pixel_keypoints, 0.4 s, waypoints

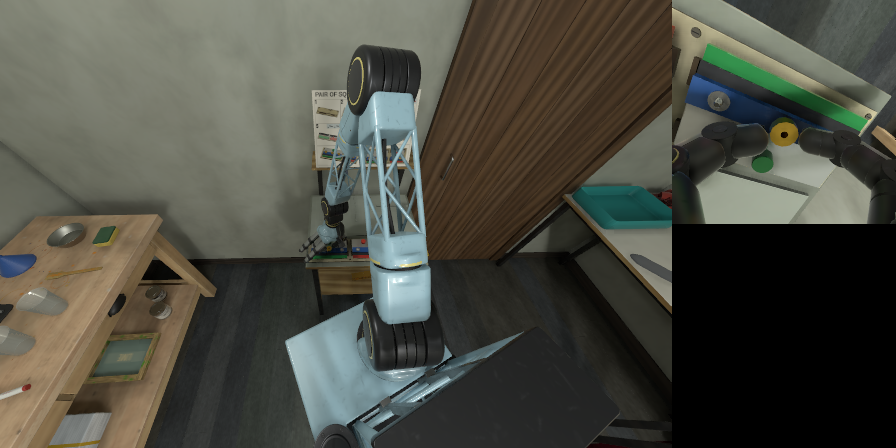R -32 114 1050, -10 66 74, -90 26 -36, 24, tips 0 -25 158, 30 124 157, 0 22 160, -30 124 157. Camera 936, 0 -63 -78

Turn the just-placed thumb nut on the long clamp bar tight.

R494509502494533500490537501t500506500i500500501m500493500r500500500
